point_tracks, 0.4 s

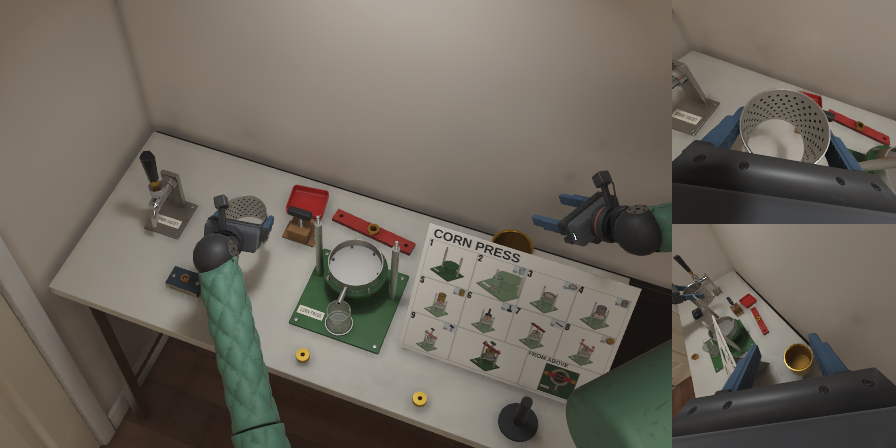R 421 -27 1656, -53 -18 83, 76 -53 37, 68. L -194 -15 1842, 19 -37 91, 98 18 -13, 95. Base. Camera 2482, -1 -57 -82
0: (600.0, 220.2, 1.556)
1: (536.3, 221.0, 1.640)
2: (566.5, 197.4, 1.672)
10: (228.6, 237.7, 1.732)
11: (271.2, 221.0, 1.834)
12: (219.8, 211.5, 1.849)
base: (0.000, 0.000, 0.000)

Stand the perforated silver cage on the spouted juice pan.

10: (235.6, 261.7, 1.655)
11: (278.3, 243.2, 1.755)
12: (231.7, 232.5, 1.771)
